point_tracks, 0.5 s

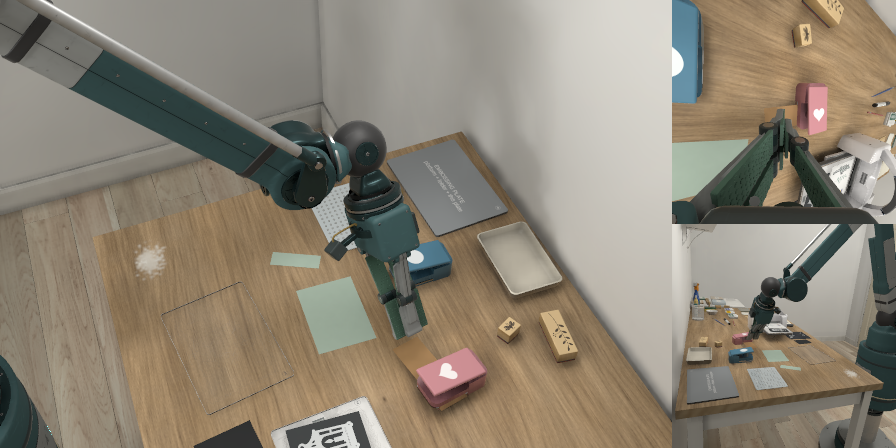R 119 158 1358, 28 89 35, 41 22 -89, 0. Camera 1952, -3 -66 -75
0: (389.4, 255.6, 1.315)
1: (405.7, 318.7, 1.367)
2: (411.7, 322.7, 1.349)

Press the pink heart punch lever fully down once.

0: (398.7, 261.7, 1.306)
1: (427.3, 330.7, 1.323)
2: (431.8, 331.9, 1.304)
